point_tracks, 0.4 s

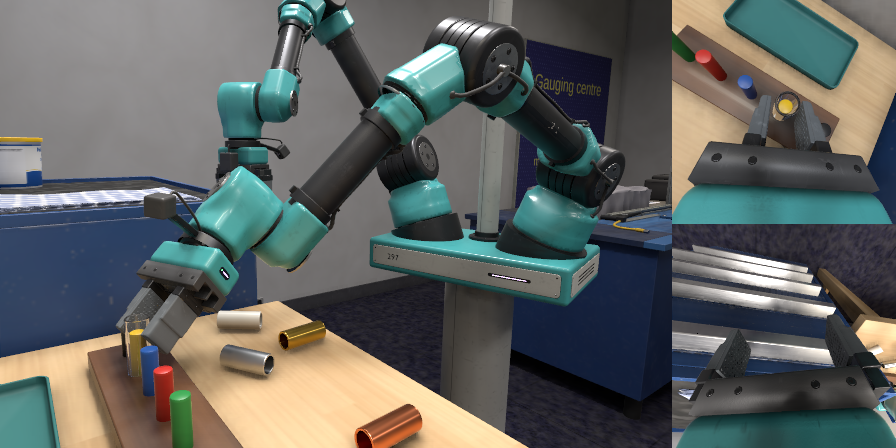R -188 -53 950, -1 99 17, 82 10 -57, 94. L -200 115 494, -40 73 -55, -85 -8 52, 32. Camera 257, 1 -99 -17
0: (241.5, 137.9, 0.930)
1: (224.2, 195.5, 0.982)
2: (263.4, 199.3, 0.917)
10: (209.5, 245.4, 0.560)
11: (131.8, 325.6, 0.507)
12: (163.1, 335.4, 0.480)

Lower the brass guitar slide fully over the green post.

10: (226.7, 222.7, 0.574)
11: (158.0, 303.0, 0.528)
12: (188.9, 311.0, 0.500)
